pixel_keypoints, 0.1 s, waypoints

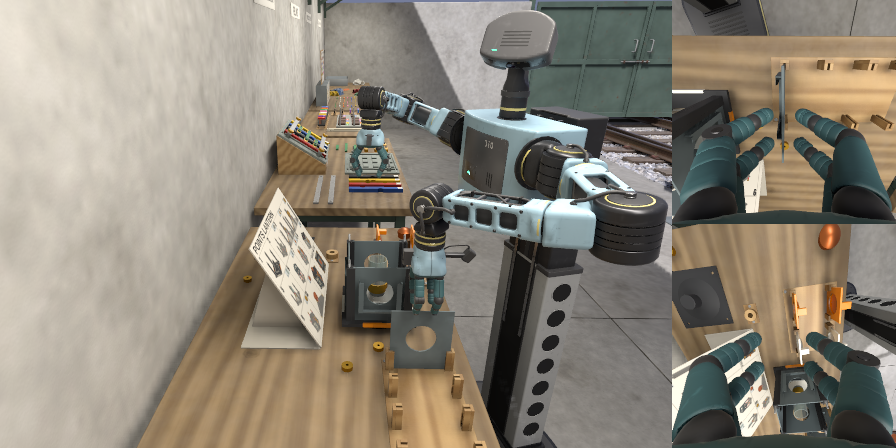R 104 -163 1366, 0 92 39, 99 6 -15, 45, tips 19 -31 131, 19 31 131, -19 31 131, -19 -31 131. L 182 164 911, 0 92 39, -3 39 -92, 22, tips 18 19 131, 19 -19 131, -19 -19 131, -19 19 131. Base. Camera 676, 0 -92 -39

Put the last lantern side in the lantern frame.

R533362501520419501544421500t500500500i500501500m500501500r500499500 L591540501588624504585610498t500496500i500503500m500503500r500496500 B500500501
